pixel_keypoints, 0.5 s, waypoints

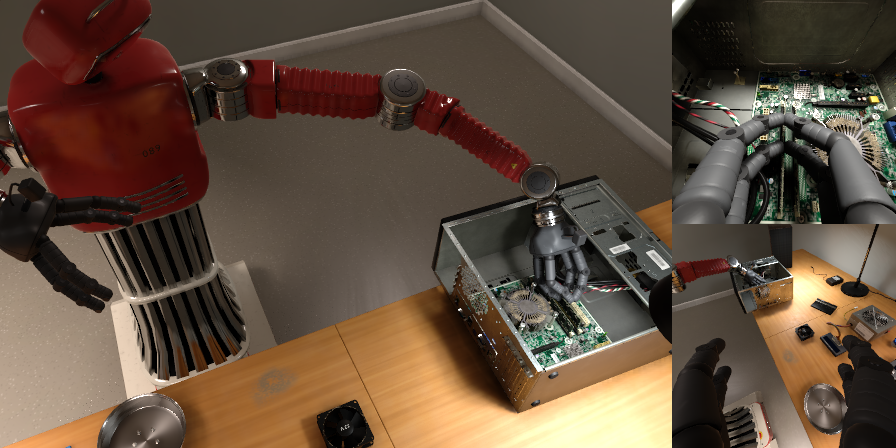R -312 42 776, 83 37 42, -3 77 -63, 126, tips 18 -74 147, 18 74 147, -18 74 147, -18 -74 147. L 461 142 1110, 25 97 8, -94 26 -22, 0, tips 18 5 146, 18 -6 146, -18 -6 146, -18 6 146. Camera 996, 0 -66 -75

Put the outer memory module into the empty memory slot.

R189494500 L716520498723609499733603501t500490495i500514492m500515492r500485492
